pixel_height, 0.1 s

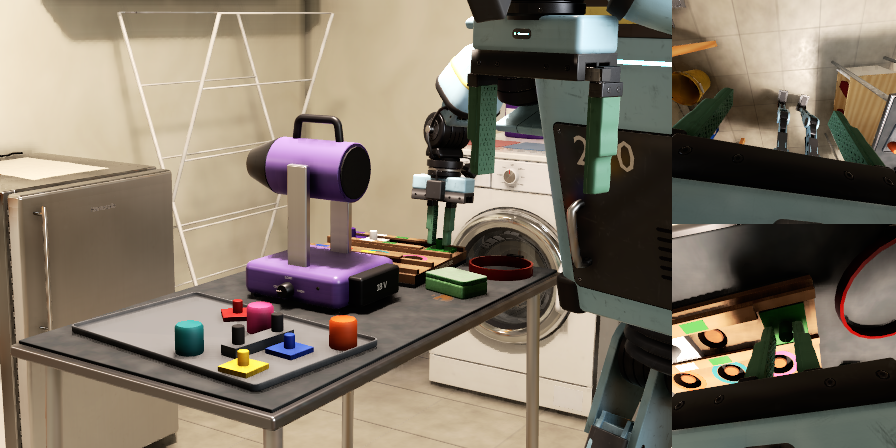R 201 432 1985, -6 99 -10, 86 0 -51, 21. L 162 124 838, 0 100 0, -61 0 79, 110. Base. Camera 483, 0 20 98, 100 0 0

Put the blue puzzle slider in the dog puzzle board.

R423236052500500500500 L535167360 B500500500
